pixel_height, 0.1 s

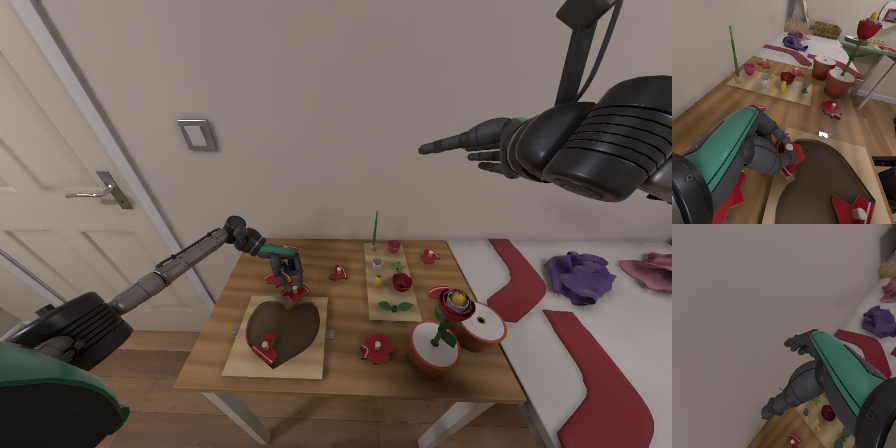R 187 124 369, -49 39 78, 86 6 51, 96, tips 15 -12 123, 21 106 124, 4 106 125, -13 107 122, -28 104 102. L -122 504 382, 31 72 -62, -89 -1 -46, 2, tips 16 -34 124, 16 -58 126, 7 -44 67, -10 -42 59, -22 -41 53. Camera 580, -1 61 79, 100 2 0

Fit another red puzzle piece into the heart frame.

R451144456 L297288075500520500498t501494498i501507498m500500500r500500500l501500501
